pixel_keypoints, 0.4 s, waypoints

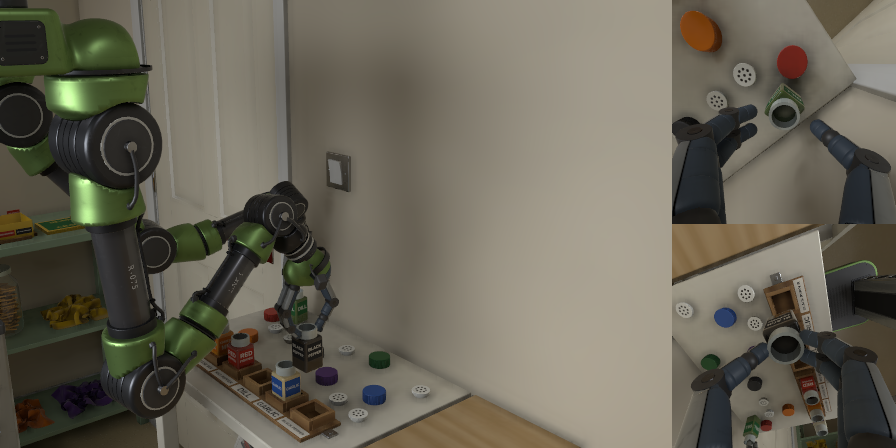R -54 191 1369, -1 96 27, -89 11 -43, 31, tips 0 -24 145, 12 25 147, -12 23 146. L -101 145 1841, 0 97 26, 16 -26 95, 58, tips 0 38 145, 12 -37 147, -12 -37 147. Base. Camera 1596, -1 -96 -27

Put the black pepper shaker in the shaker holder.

R476617498485704495466709500t500511497i500489497m500493498 L458516500462576502456593498t500500500i500500500m500500500 B500500500
